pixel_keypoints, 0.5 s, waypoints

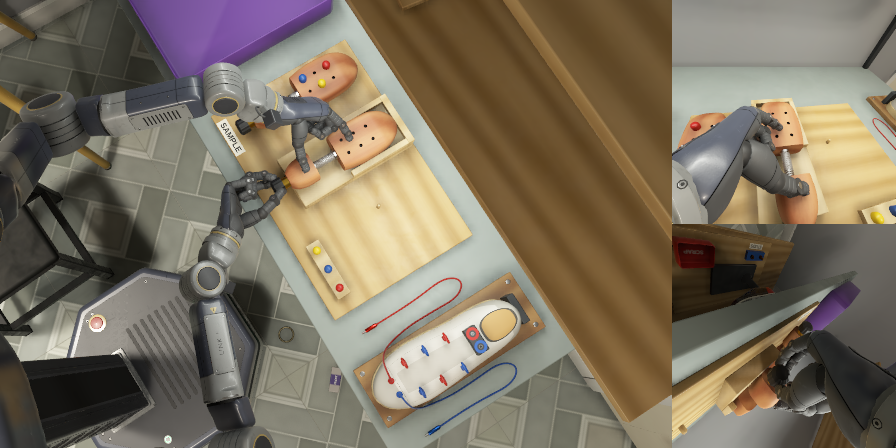R -116 -68 1292, 85 -48 24, -53 -69 49, 21, tips 9 29 123, 25 65 125, 6 65 125, -10 43 56, -22 42 51. L -17 -138 1268, 34 68 65, -80 57 -18, 61, tips 19 5 124, 15 -97 126, 6 -44 74, -10 -40 66, -21 -39 60. Base. Camera 1329, 1 -16 -99

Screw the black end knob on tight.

R384489501443451503437437498t519524491i497486495m500489496r500499500l500500500 L466316514475405516504377513t474481498i498499499m500500501r500501500l500500500 B500500500
